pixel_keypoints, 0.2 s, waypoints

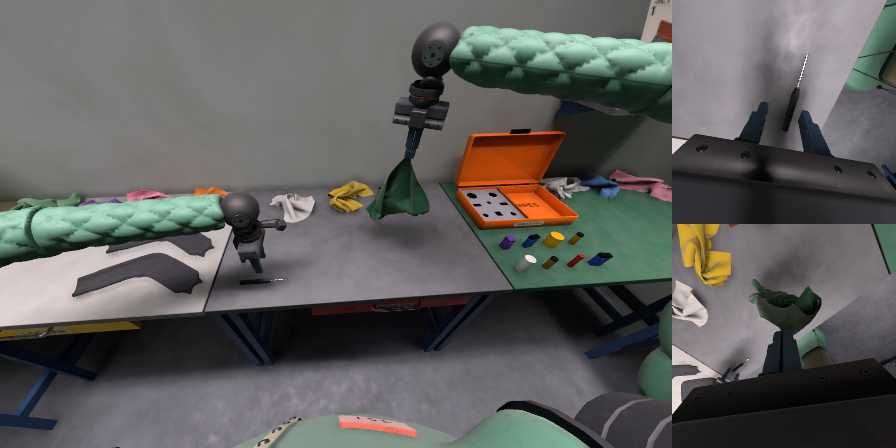R 193 -186 581, 0 71 70, 92 28 -28, 2. L -230 115 680, -1 72 70, 8 70 -71, 44. Base. Head -5 44. Camera 1441, 0 -71 -70

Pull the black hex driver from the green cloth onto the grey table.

R583325538569396530574397535 L414515500 B500500500
